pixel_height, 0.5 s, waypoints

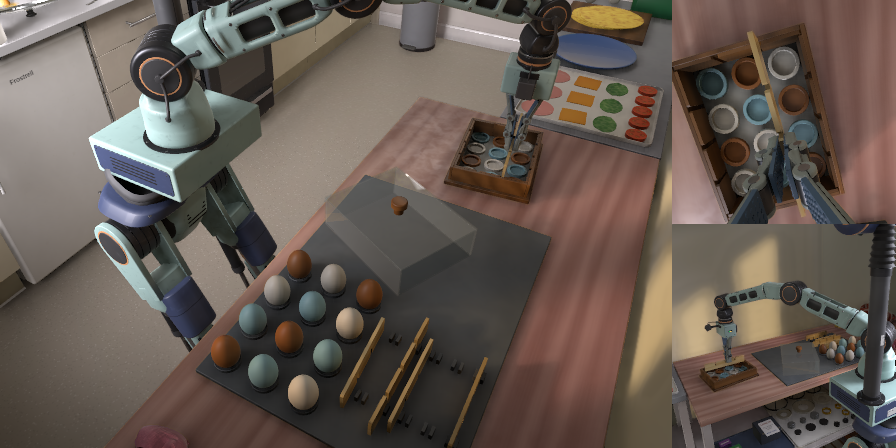R 382 637 970, 2 100 4, 92 0 -39, 4. Base. Camera 720, 0 67 74, 100 0 0

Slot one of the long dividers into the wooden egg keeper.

R510142077499500501497 B500500500
